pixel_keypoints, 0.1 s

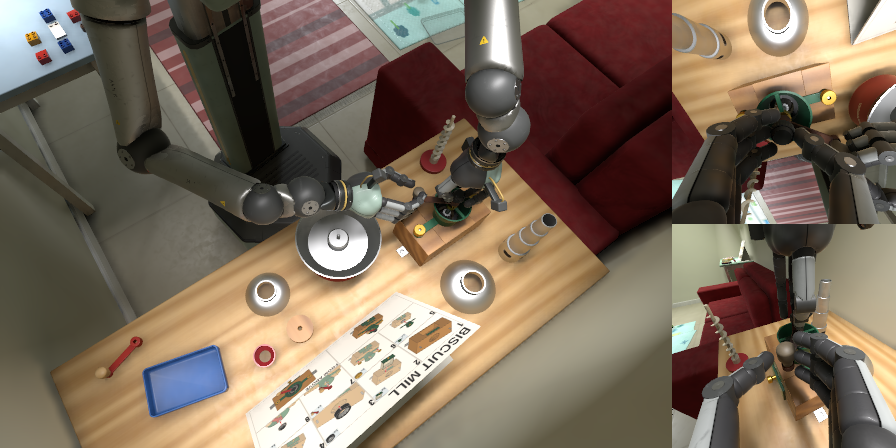R 155 -65 880, 92 -6 39, 22 90 -37, 22, tips 0 -21 145, 23 19 147, 0 19 147, -23 19 147. L 254 -62 878, -3 38 92, -97 23 -13, 22, tips 0 19 144, 23 -13 145, 0 -21 147, -23 -14 145. Base. Camera 977, 2 -38 -92

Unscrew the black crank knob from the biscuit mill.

R522455500570441499576463501t500500500i500500500m500499500r500500500 L640411499616460499626450500t500470483i500513494m500521492r500514494 B500500500
